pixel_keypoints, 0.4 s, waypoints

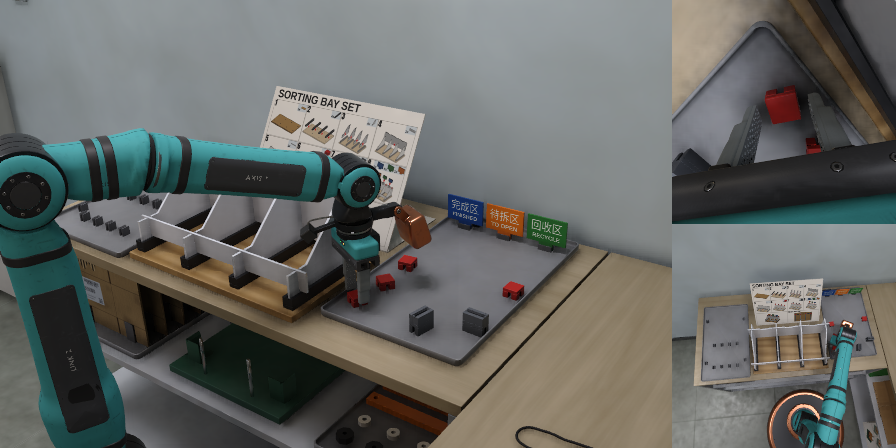R 40 124 1544, 6 90 44, -40 -38 83, 48. Base. Camera 827, -5 -90 -44

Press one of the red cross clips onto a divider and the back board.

R518513500523603511516593490 B500499500
